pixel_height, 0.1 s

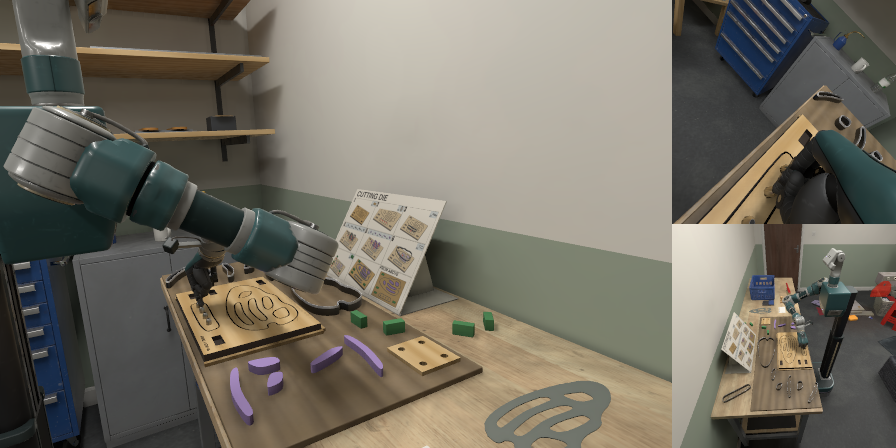R -343 357 941, 1 100 -1, -68 2 73, 0, tips 21 44 80, 17 47 124, 6 43 74, -10 40 66, -22 39 60. Base. Camera 416, -1 19 98, 100 5 0

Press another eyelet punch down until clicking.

R201302056t500500500i500501501m500500500r500499500l500500501 B500500500
